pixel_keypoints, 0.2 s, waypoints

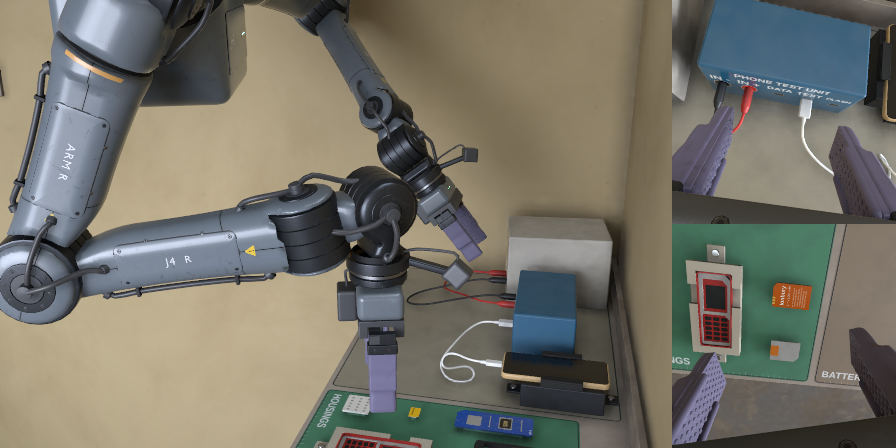R 51 175 867, 3 95 32, 1 32 -95, 94. L 242 35 1316, 61 78 8, -27 31 -91, 73. Base. Camera 623, -3 -95 -31

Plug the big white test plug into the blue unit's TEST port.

R541582500540689500546765500 L587426506627518502632492507 B500500500
